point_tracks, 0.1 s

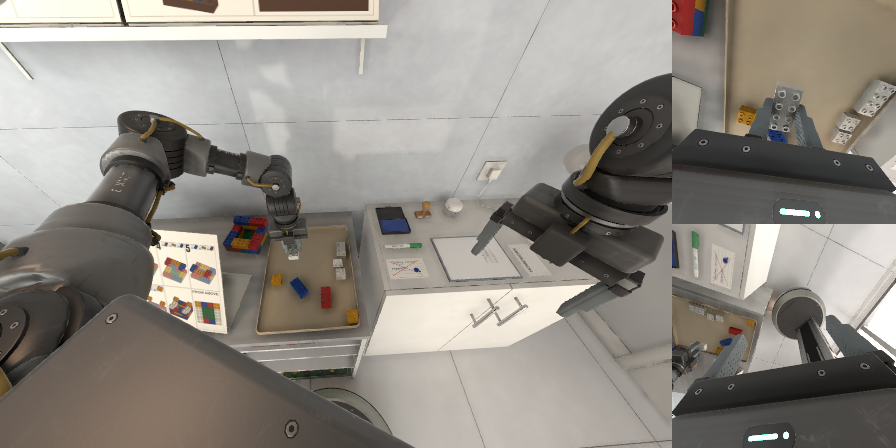R 263 72 321, 0 69 73, 60 58 -55, 110. L -143 82 748, 0 68 73, 99 -9 9, 30. Base. Camera 686, 0 -68 -73
0: (588.0, 212.7, 0.233)
1: (476.2, 244.1, 0.356)
2: (572.6, 309.2, 0.285)
10: (286.4, 223.1, 0.660)
11: (299.8, 246.8, 0.750)
12: (284.6, 248.4, 0.746)
base: (0.000, 0.000, 0.000)

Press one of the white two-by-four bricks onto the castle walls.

0: (587.3, 212.5, 0.233)
1: (475.8, 244.0, 0.356)
2: (572.1, 309.0, 0.285)
10: (273.1, 214.8, 0.661)
11: (286.4, 239.8, 0.750)
12: (274.4, 240.6, 0.748)
